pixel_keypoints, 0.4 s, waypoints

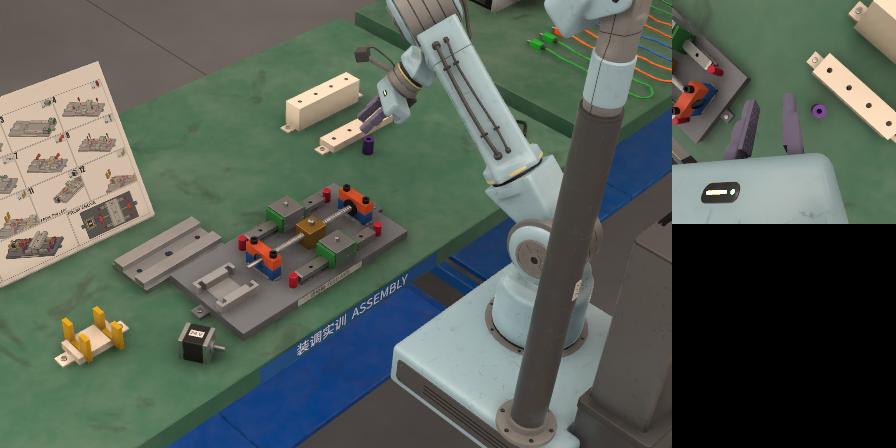R 54 -202 1996, -70 60 39, -11 -63 77, 29. Base. Camera 1217, 4 -77 -63

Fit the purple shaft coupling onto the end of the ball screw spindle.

R586305559537360543530340542 B500500500
